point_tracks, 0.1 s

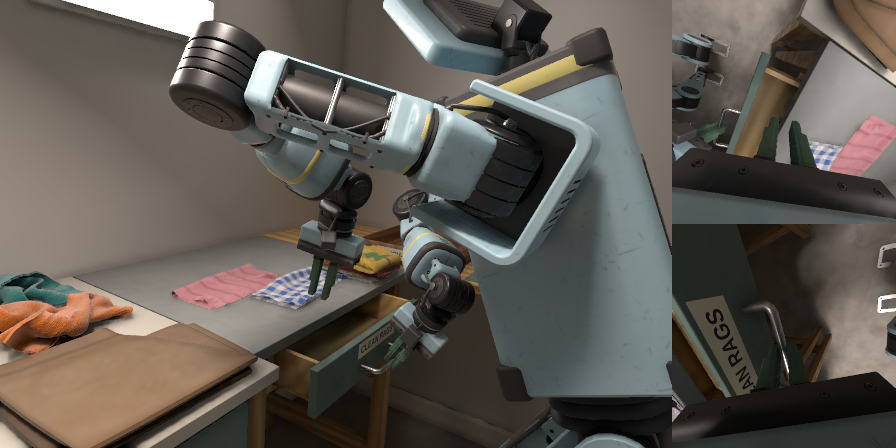R 125 294 940, -48 76 44, 68 64 -36, 11. L -31 125 818, -23 92 30, -91 -32 28, 16. Base. Camera 1192, 7 -98 -19
0: (423.8, 321.9, 0.888)
1: (387.1, 352.9, 0.946)
2: (397.6, 363.7, 0.935)
10: (333.2, 230.9, 0.781)
11: (310.2, 285.7, 0.823)
12: (327.2, 292.5, 0.813)
base: (0.000, 0.000, 0.000)

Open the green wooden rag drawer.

0: (432.5, 322.7, 0.876)
1: (397.9, 357.9, 0.930)
2: (407.8, 367.1, 0.919)
10: (333.7, 230.8, 0.781)
11: (310.5, 285.6, 0.822)
12: (327.5, 292.5, 0.812)
